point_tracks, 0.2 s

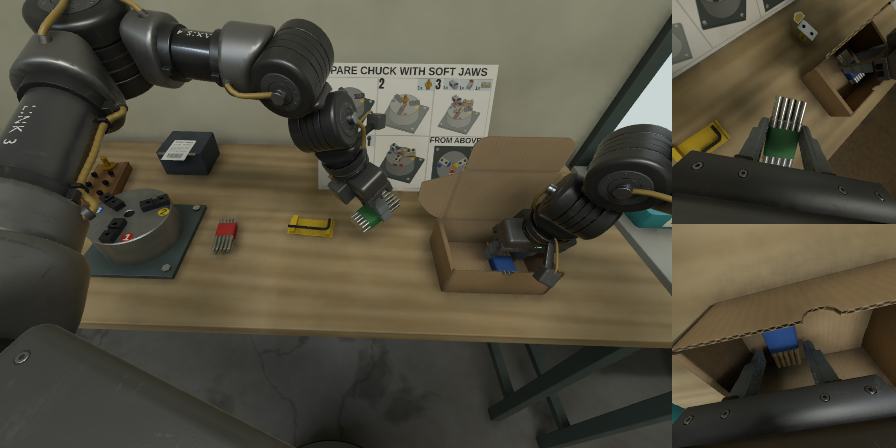R 343 60 612, 1 41 91, -100 -2 2, 53. L 74 -30 559, 43 50 75, 56 51 -66, 41. Base. Head 22 47. Camera 525, 0 -68 -73
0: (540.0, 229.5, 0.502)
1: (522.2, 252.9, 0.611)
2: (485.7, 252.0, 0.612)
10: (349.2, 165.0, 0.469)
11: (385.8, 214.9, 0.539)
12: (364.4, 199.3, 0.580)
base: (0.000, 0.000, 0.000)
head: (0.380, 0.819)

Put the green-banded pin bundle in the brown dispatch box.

0: (559.8, 218.2, 0.460)
1: (535.5, 241.6, 0.572)
2: (496.7, 241.2, 0.573)
10: (349.1, 164.8, 0.468)
11: (384.6, 213.5, 0.540)
12: (366.7, 200.4, 0.574)
